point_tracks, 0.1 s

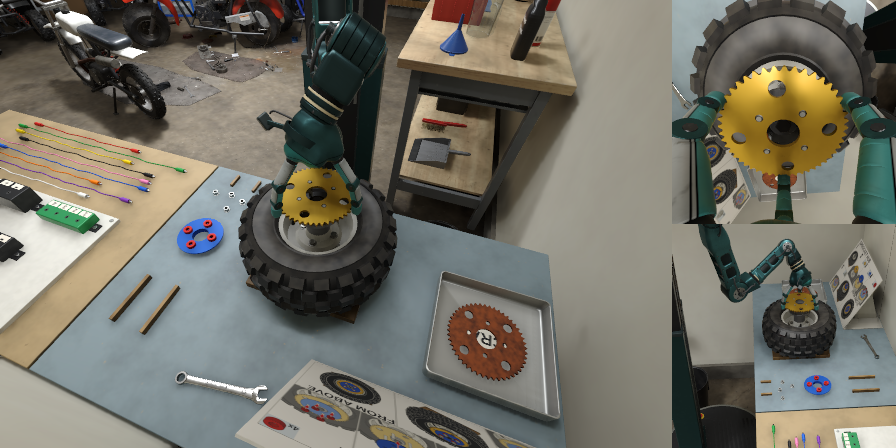R -35 -58 563, -1 64 77, 84 -41 36, 142, tips 0 -81 153, 68 39 153, -69 40 153. Base. Camera 615, 1 -64 -77
0: (312.9, 135.4, 0.471)
1: (275.5, 209.0, 0.534)
2: (351.9, 175.7, 0.592)
3: (0.000, -0.081, 0.153)
4: (0.068, 0.039, 0.153)
5: (-0.069, 0.040, 0.153)
base: (0.000, 0.000, 0.000)

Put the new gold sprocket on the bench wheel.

0: (312.6, 136.2, 0.473)
1: (279.3, 207.8, 0.539)
2: (348.3, 177.7, 0.592)
3: (0.001, -0.057, 0.157)
4: (0.034, 0.024, 0.156)
5: (-0.029, 0.026, 0.156)
